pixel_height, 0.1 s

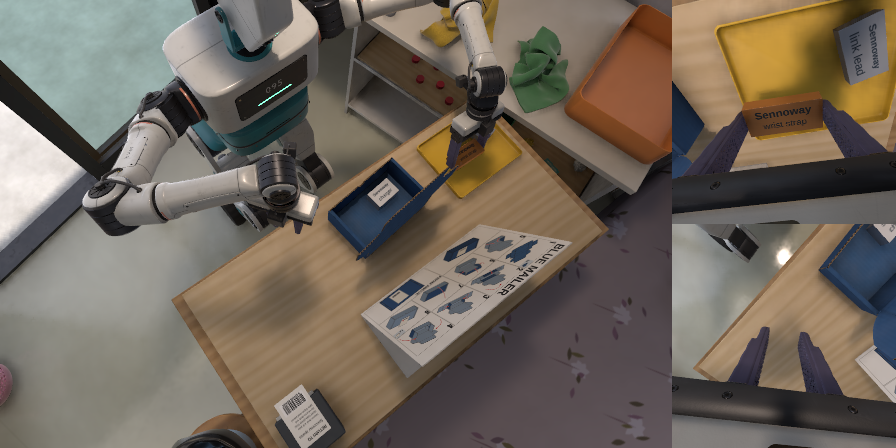R -65 891 281, 0 100 0, 95 0 -30, 40. L 407 1026 535, 12 98 -18, 83 0 57, 97. Base. Camera 1113, 4 95 30, 100 -5 0

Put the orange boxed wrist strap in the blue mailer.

R287223222 L450162102501498500492 B500500500
